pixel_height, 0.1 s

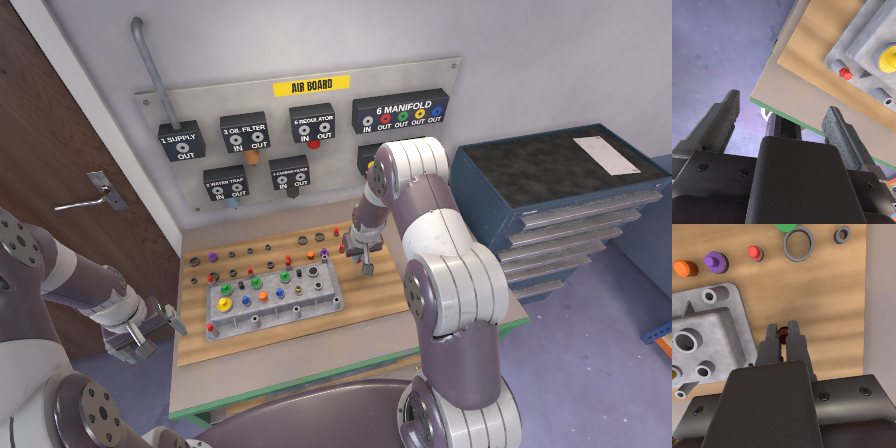R 64 746 511, -4 98 20, 97 -1 24, 11. L -382 682 248, 0 100 -1, 83 0 56, 94. Base. Camera 850, 0 76 65, 100 0 0

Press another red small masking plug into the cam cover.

R348270106499492500490 L156341168500500500500 B500500500
